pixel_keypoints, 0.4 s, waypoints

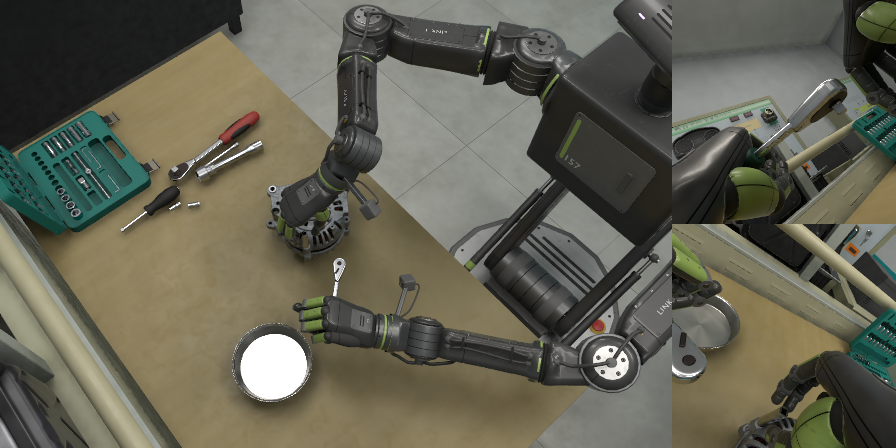R -56 18 1205, -1 49 87, -93 32 -19, 20, tips 15 29 124, 24 64 125, 6 65 125, -10 40 66, -21 39 59. L -69 163 1121, -88 15 45, 46 48 74, 0, tips 24 -67 106, 21 -45 62, 6 -40 64, -10 -39 62, -18 -34 50. Camera 1968, -1 -47 -88

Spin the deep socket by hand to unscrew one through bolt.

R467464500477518495460509505t500501500i500500501m500499499r500500500l501500500 L521628500463640500457634500t502483485i499505498m500500500r499498497l502497500
